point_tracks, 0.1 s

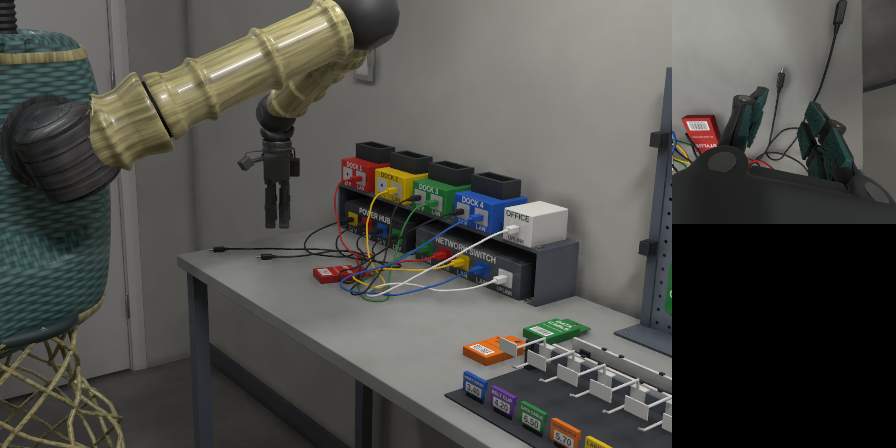R -128 -16 1957, -1 96 28, -1 -28 96, 50. Base. Camera 1413, 0 -96 -27
0: (276.3, 162.5, 1.923)
1: (276.1, 220.1, 1.923)
2: (277.8, 211.5, 1.990)
base: (0.000, 0.000, 0.000)

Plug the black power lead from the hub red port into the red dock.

0: (271.7, 167.6, 1.916)
1: (273.2, 225.4, 1.916)
2: (271.4, 216.7, 1.983)
